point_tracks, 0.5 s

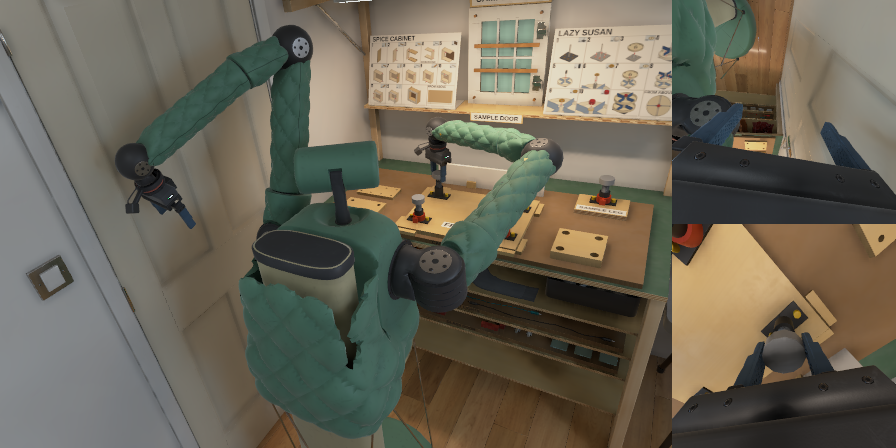R 421 -195 1889, 14 85 52, -45 -41 79, 49. L -436 -21 1253, 20 61 77, -82 -32 47, 110. Base. Camera 991, -14 -85 -51
0: (436.9, 148.5, 1.827)
1: (442.8, 178.4, 1.862)
2: (432.4, 172.9, 1.916)
10: (152.8, 185.7, 1.161)
11: (159.7, 207.9, 1.284)
12: (190.9, 223.1, 1.222)
base: (0.000, 0.000, 0.000)

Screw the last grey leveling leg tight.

0: (436.9, 149.5, 1.829)
1: (434.5, 179.6, 1.871)
2: (440.8, 173.5, 1.909)
10: (152.8, 185.6, 1.161)
11: (159.6, 207.9, 1.284)
12: (190.9, 223.0, 1.222)
